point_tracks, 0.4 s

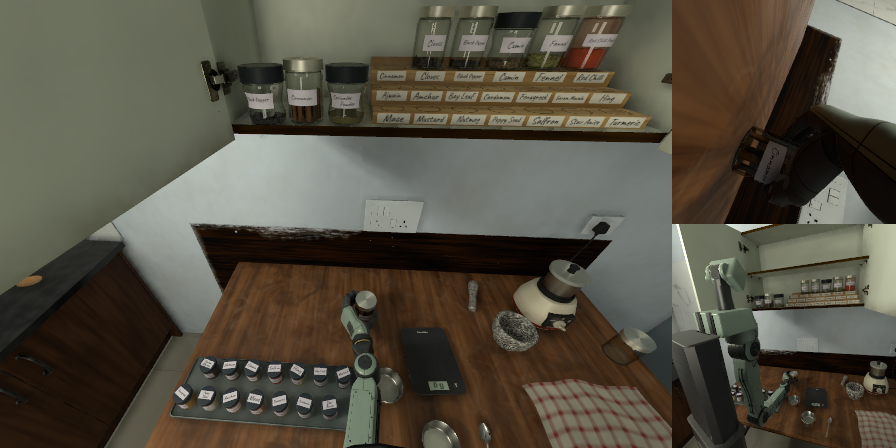R 108 317 946, 54 -27 80, -81 -42 40, 70, tips 21 11 149, 27 99 150, 5 101 150, -17 103 145. Base. Head 24 38. Camera 904, 0 -79 -62
0: (347.7, 324.9, 0.850)
1: (373.7, 312.7, 0.927)
2: (353.5, 299.6, 0.964)
3: (0.021, 0.011, 0.149)
4: (0.027, 0.099, 0.150)
5: (0.005, 0.101, 0.150)
6: (-0.017, 0.103, 0.145)
base: (0.000, 0.000, 0.000)
head: (0.415, 0.664)

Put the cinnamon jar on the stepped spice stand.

0: (348.1, 319.7, 0.828)
1: (372.8, 306.5, 0.909)
2: (355.6, 295.4, 0.939)
3: (0.020, 0.039, 0.145)
4: (0.027, 0.085, 0.149)
5: (0.006, 0.091, 0.149)
6: (-0.016, 0.098, 0.145)
